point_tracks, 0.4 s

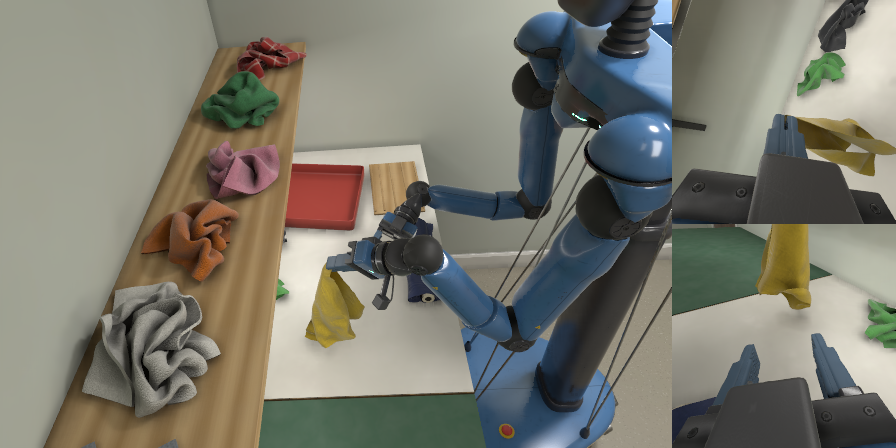R 119 90 1315, -53 78 -33, -85 -47 24, 60. L -5 87 1064, -76 13 64, 63 42 66, 2. Base. Camera 1855, -8 -73 -68
0: (400.7, 221.6, 1.354)
1: (392.2, 263.8, 1.305)
2: (366.4, 249.5, 1.325)
10: (377.7, 258.3, 0.987)
11: (335.9, 264.7, 1.071)
12: (329.6, 261.1, 1.056)
base: (0.000, 0.000, 0.000)

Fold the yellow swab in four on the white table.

0: (400.8, 221.7, 1.354)
1: (392.2, 263.9, 1.305)
2: (366.4, 249.5, 1.325)
10: (377.7, 258.3, 0.987)
11: (335.7, 264.6, 1.070)
12: (329.9, 261.2, 1.057)
